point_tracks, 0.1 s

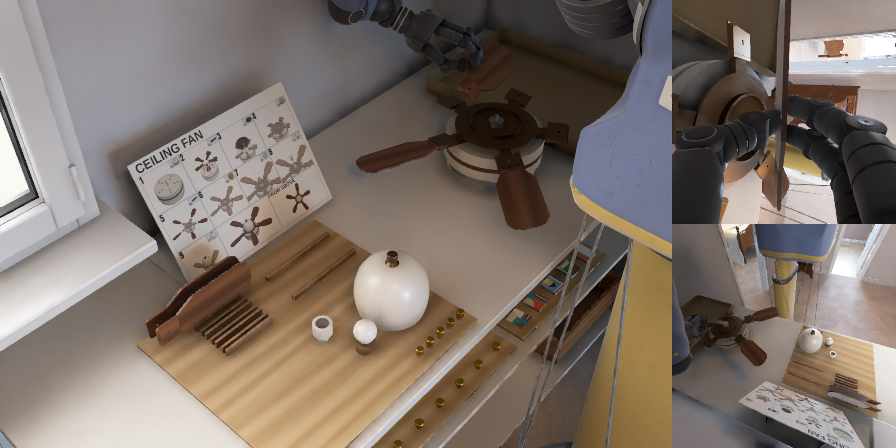R 324 -388 1858, 87 49 6, 34 -50 -80, 0, tips 0 -12 175, 15 9 177, -15 9 177. Base. Camera 1996, -3 -75 -66
0: (427.9, 34.5, 1.851)
1: (469.6, 62.6, 1.866)
2: (473.5, 57.0, 1.851)
3: (0.000, -0.012, 0.175)
4: (0.015, 0.009, 0.177)
5: (-0.015, 0.009, 0.177)
base: (0.000, 0.000, 0.000)

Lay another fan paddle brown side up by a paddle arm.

0: (431.8, 32.6, 1.861)
1: (473.8, 60.0, 1.874)
2: (477.7, 54.2, 1.859)
3: (0.000, 0.024, 0.152)
4: (0.015, -0.021, 0.160)
5: (-0.015, -0.020, 0.160)
